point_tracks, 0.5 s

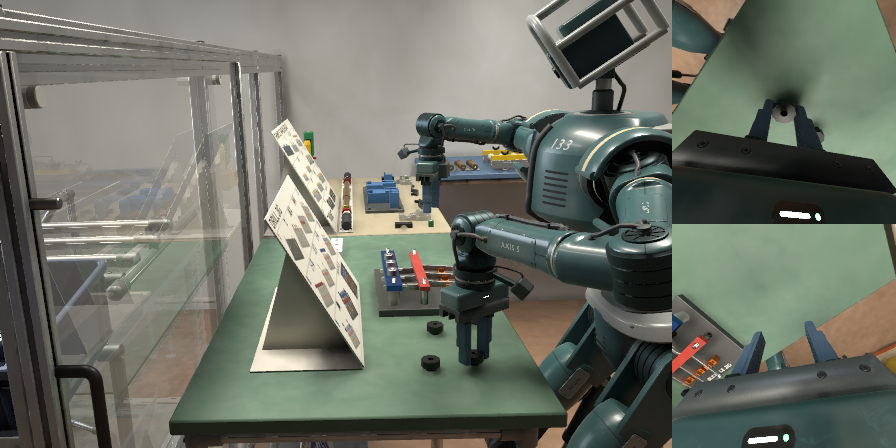R 249 -48 1656, 4 97 25, 44 -24 87, 56. L 228 214 1046, 4 97 24, -84 16 -51, 30. Base. Camera 493, -4 -97 -24
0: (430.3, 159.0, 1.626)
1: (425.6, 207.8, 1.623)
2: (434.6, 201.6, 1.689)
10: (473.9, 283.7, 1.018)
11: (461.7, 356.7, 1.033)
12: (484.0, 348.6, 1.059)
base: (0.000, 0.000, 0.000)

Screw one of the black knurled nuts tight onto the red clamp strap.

10: (459.5, 242.1, 1.067)
11: (455.5, 310.6, 1.089)
12: (462.2, 307.3, 1.103)
